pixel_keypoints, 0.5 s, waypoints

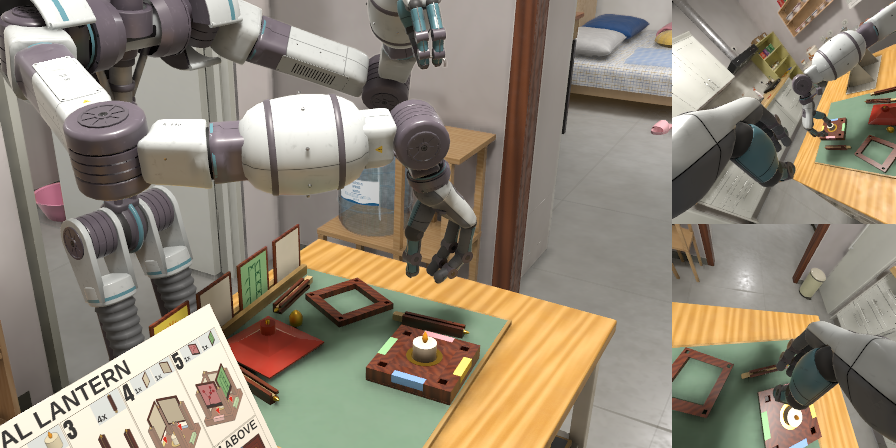R 149 71 1264, -28 90 33, 87 10 48, 26, tips 22 35 153, 33 81 155, 9 81 155. L 167 -308 1420, 18 97 17, -17 -14 97, 28, tips 22 -33 153, 33 -82 155, 9 -82 154. Base. Camera 734, -1 -91 -41

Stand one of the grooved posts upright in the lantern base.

R596502534579604534593588546t500500500i500500500m500500500 L550162406563272400562266391t500500500i500499500m500499500 B500500500
